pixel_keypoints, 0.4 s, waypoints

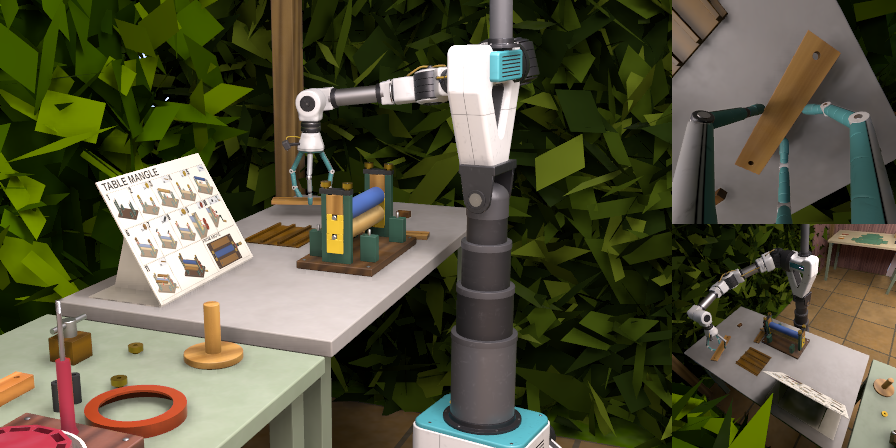R -75 -77 2806, 0 97 24, 5 -24 97, 63, tips 0 -39 199, 32 19 199, -32 19 199. Base. Camera 634, -1 -97 -24

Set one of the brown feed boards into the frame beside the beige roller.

R496357450496423453495416449t500508499i496493499m503494499 B500500500
